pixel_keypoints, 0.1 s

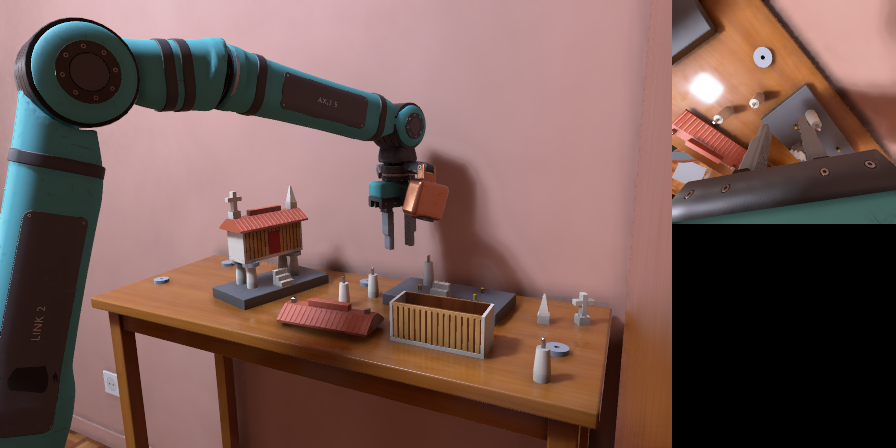R 125 34 997, 4 98 20, 88 -13 46, 38. Camera 349, -4 -98 -20

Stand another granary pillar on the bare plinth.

R541441503529533508556529497
